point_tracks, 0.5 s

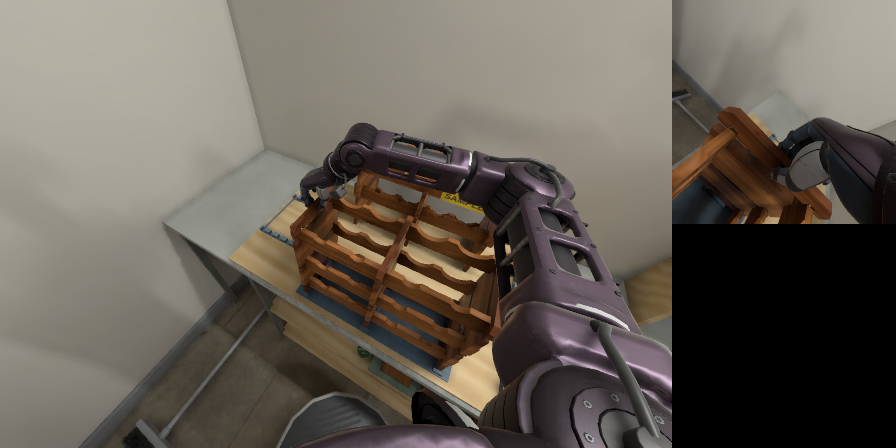R -46 -43 576, 2 65 76, -90 -33 30, 6, tips 13 30 104, 20 50 105, 4 49 105, -9 36 47, -18 33 46. Base. Head -15 49. Camera 1525, 0 -65 -76
0: (311.0, 163.0, 0.484)
1: (320.7, 206.6, 0.572)
2: (311.1, 203.3, 0.580)
3: (0.013, 0.030, 0.104)
4: (0.020, 0.050, 0.105)
5: (0.004, 0.049, 0.105)
6: (-0.009, 0.036, 0.047)
7: (-0.018, 0.033, 0.046)
base: (0.000, 0.000, 0.000)
head: (-0.267, 0.859)

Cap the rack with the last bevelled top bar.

0: (312.0, 168.3, 0.495)
1: (319.8, 210.0, 0.583)
2: (312.7, 207.4, 0.589)
3: (0.013, 0.051, 0.095)
4: (0.019, 0.041, 0.102)
5: (0.004, 0.036, 0.098)
7: (-0.017, 0.033, 0.047)
base: (0.000, 0.000, 0.001)
head: (-0.268, 0.859)
